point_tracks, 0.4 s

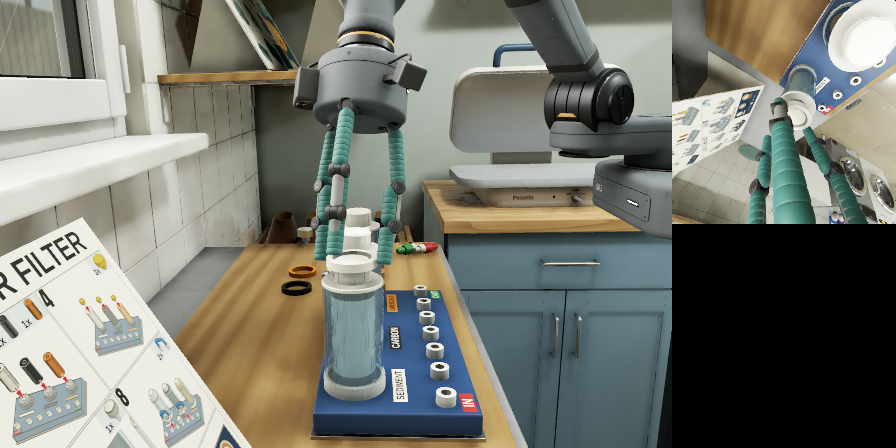R 12 24 566, -9 98 -16, 31 18 93, 64. Base. Camera 1207, -3 -97 -24
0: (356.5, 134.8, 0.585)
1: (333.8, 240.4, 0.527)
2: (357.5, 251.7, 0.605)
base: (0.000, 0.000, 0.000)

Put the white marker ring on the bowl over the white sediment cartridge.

0: (356.6, 144.2, 0.588)
1: (335.9, 251.1, 0.535)
2: (356.1, 259.6, 0.602)
